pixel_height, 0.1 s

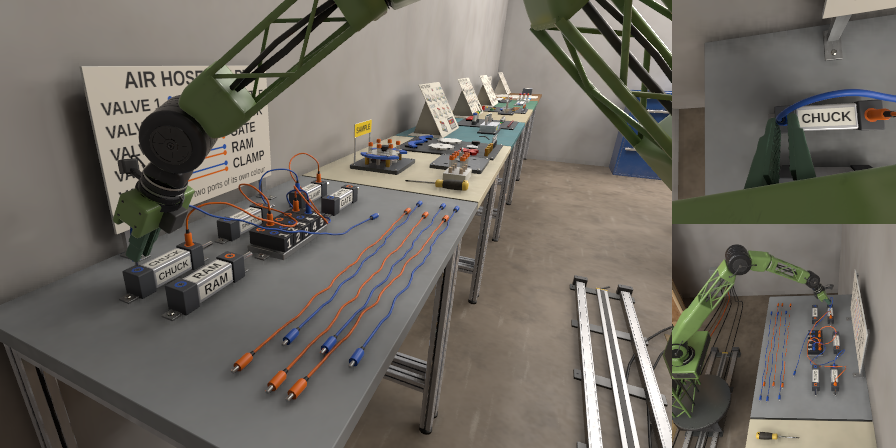R -326 303 597, -48 87 15, 30 0 95, 11. Base. Camera 371, 0 37 93, 100 -1 0

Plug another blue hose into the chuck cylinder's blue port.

R136256068500500500489 B500500500
